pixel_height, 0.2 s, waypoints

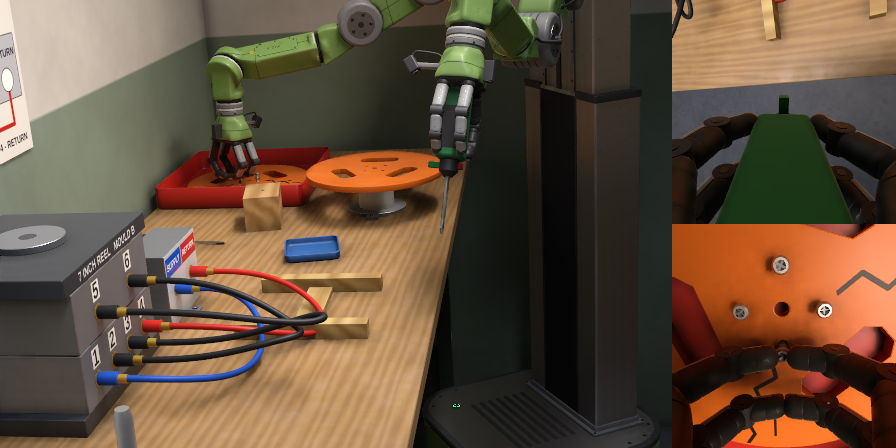R -274 589 2276, -4 100 -4, 76 0 -65, 4, tips 19 -11 131, 18 10 131, -18 6 129, -18 -6 130. L 147 366 1510, -19 91 -38, 27 42 87, 35, tips 19 25 146, 18 -26 146, -18 -25 146, -18 24 146. Base. Camera 617, -2 30 95, 100 7 0

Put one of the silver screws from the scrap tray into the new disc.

R233175038500500500496t500503497i500493496m500497499r500503499 L452146252500500500485t499464482i502549471m502548471r502453471 B500500500
